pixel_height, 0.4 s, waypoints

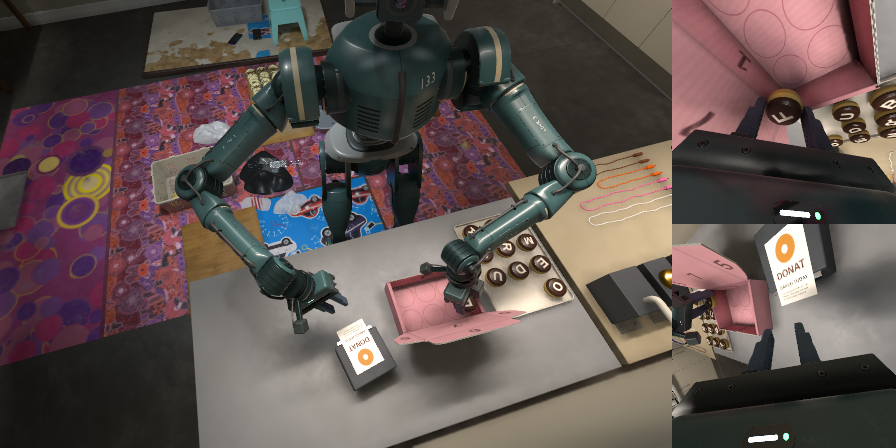R -15 786 204, 57 82 -7, -79 52 -33, 30. L 320 847 229, 32 93 -21, 56 -1 83, 50. Base. Camera 946, -2 88 48, 100 2 0

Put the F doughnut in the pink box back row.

R336304160 L457301064500500500499 B500500500
